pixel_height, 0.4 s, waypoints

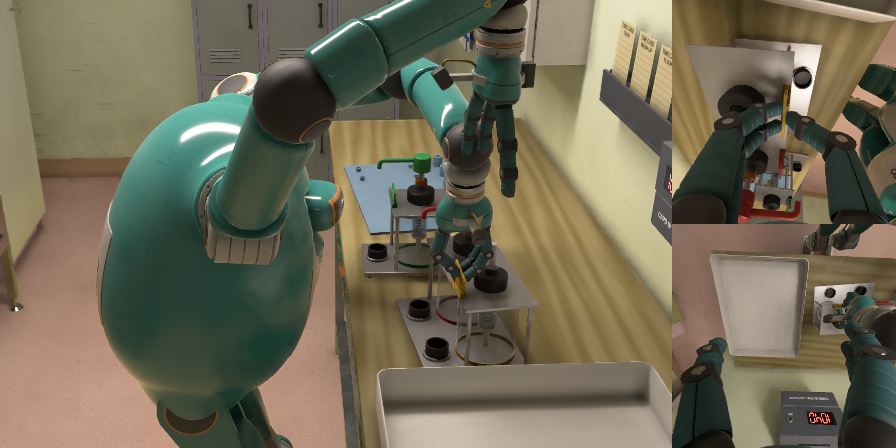R 201 419 1059, 0 100 0, -13 0 99, 126, tips 0 -75 146, 12 74 147, -12 74 147. L 204 684 1258, 4 98 18, -99 6 -15, 0, tips 0 9 145, 12 -8 146, -12 -8 146. Base. Camera 868, 0 43 90, 100 0 0

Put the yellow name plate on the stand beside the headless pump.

R490162450 L459270177481500498500t500494498i500505498m500504498 B500500500
